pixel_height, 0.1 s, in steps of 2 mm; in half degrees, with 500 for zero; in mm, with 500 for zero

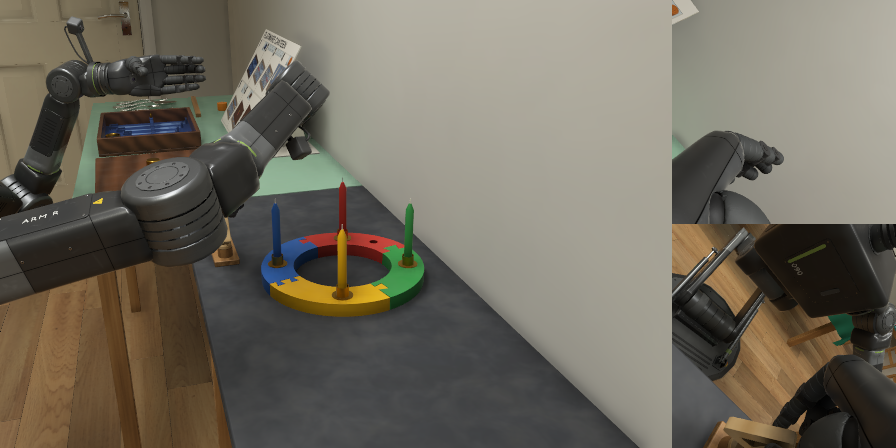R -178 363 947, -14 94 30, -95 -5 -30, 2, tips 15 34 125, 16 59 126, 6 44 75, -10 40 66, -22 39 59. L -301 183 1205, 72 -9 -69, -69 1 -72, 96, tips 15 12 123, 21 -106 124, 4 -106 125, -13 -107 122, -28 -104 102. Camera 1255, 0 38 93, 100 0 0

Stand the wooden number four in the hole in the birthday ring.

R222209446499500500498t501508497i501492497m500500498r500500497l501500497 L171067536500500500500
